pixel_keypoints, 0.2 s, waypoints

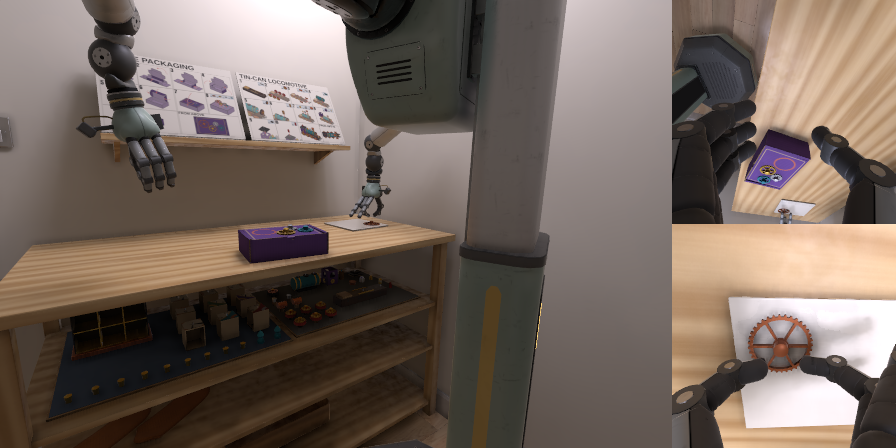R 153 -31 1407, -4 99 14, -73 6 -68, 27, tips 0 -23 129, 23 102 130, 0 21 131, -23 103 129. L -391 -92 695, 14 94 32, -74 -12 66, 53, tips 0 36 145, 23 -35 147, 0 -35 147, -23 -35 147. Base. Camera 1059, 1 -98 -18

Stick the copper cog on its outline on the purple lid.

R536453502537494499532494506t500504500i500499501m500496500r500501499 L298347499310434502323435496t500500500i500499500m500500500r500500500 B500500500
